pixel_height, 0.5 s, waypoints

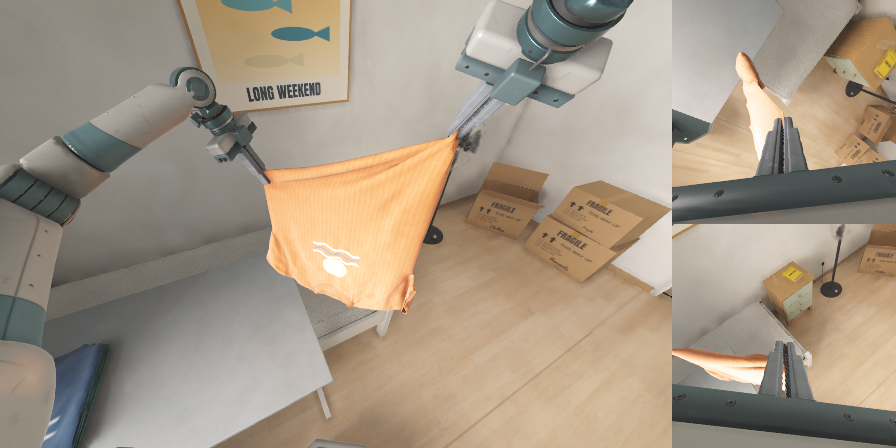R 213 124 404, 1 74 68, 91 27 -30, 5. L -203 323 581, 35 92 20, 28 -31 91, 3. Base. Camera 920, 0 65 76, 100 0 0

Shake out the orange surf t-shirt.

R425136786487520532498 L275165589523527517497 B500500500
